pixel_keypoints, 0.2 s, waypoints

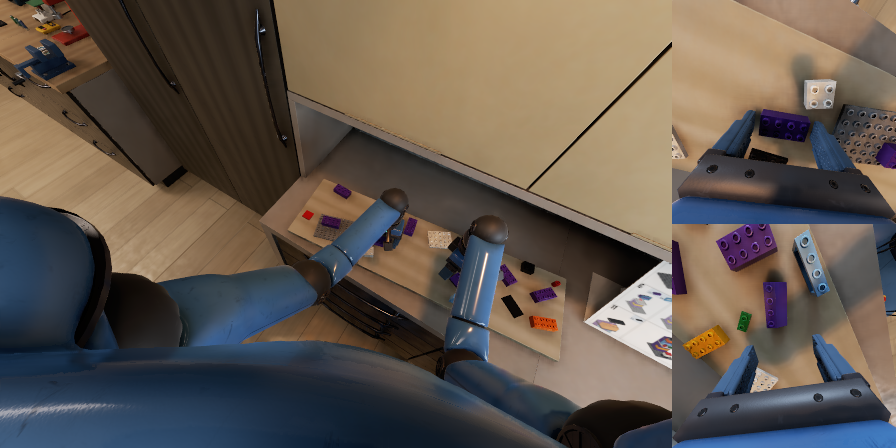R 359 130 815, 0 51 86, -76 55 -33, 77. L 157 55 903, 0 51 86, -95 -26 16, 77. Base. Camera 1596, 0 -51 -86

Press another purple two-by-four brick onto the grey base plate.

R632536500 L551496505 B500500500
